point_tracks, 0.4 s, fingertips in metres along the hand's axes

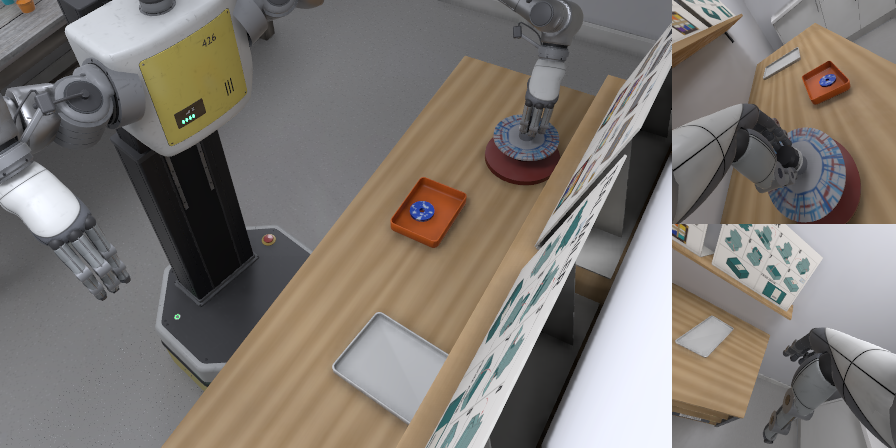R -329 40 879, 7 61 79, 73 51 -46, 104, tips 9 -10 133, 25 112 135, 7 113 135, -11 113 131. L 446 -234 1503, 6 61 79, 30 -77 57, 31, tips 15 -28 134, 26 -75 136, 7 -76 136, -11 -69 132. Base. Camera 1187, -7 -62 -78
0: (53.5, 194.9, 0.785)
1: (65.1, 229.3, 0.907)
2: (116.3, 278.1, 0.850)
3 thumb: (0.009, -0.010, 0.133)
4 index: (0.025, 0.112, 0.135)
5 middle: (0.007, 0.113, 0.135)
6 ring: (-0.011, 0.113, 0.131)
10: (538.7, 80.1, 1.408)
11: (530.7, 113.4, 1.518)
12: (527.6, 128.6, 1.488)
13 thumb: (0.015, -0.028, 0.134)
14 index: (0.026, -0.075, 0.136)
15 middle: (0.007, -0.076, 0.136)
16 ring: (-0.011, -0.069, 0.132)
base: (0.000, 0.000, 0.000)

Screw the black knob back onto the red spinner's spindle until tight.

0: (52.8, 195.4, 0.785)
1: (64.6, 229.6, 0.908)
2: (115.7, 278.5, 0.850)
10: (537.4, 79.2, 1.409)
11: (520.7, 112.3, 1.521)
12: (536.0, 128.4, 1.486)
13 thumb: (0.014, -0.023, 0.134)
14 index: (0.025, -0.079, 0.136)
15 middle: (0.007, -0.079, 0.136)
16 ring: (-0.011, -0.079, 0.132)
